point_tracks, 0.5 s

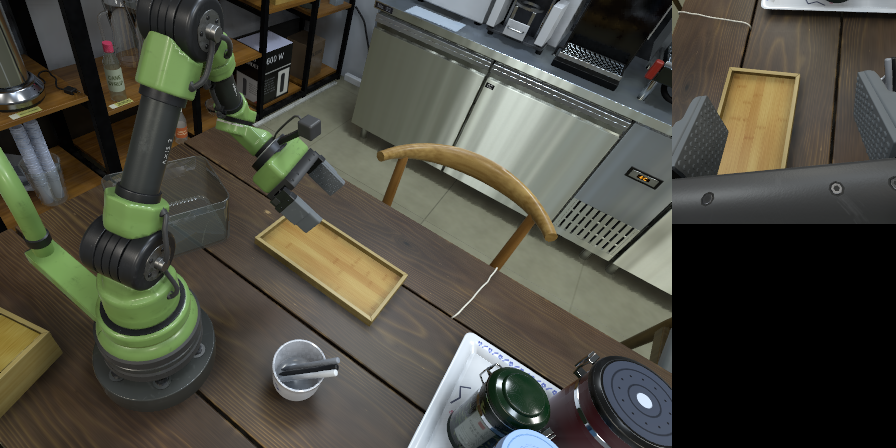R -23 -35 648, 71 67 21, -34 59 -73, 94. Camera 681, 18 -68 -71
0: (264.1, 147.1, 0.622)
1: (333.0, 182.1, 0.689)
2: (306.4, 222.0, 0.606)

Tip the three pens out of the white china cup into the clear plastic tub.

0: (257.7, 202.3, 0.613)
1: (322.9, 253.1, 0.657)
2: (268.4, 291.0, 0.589)
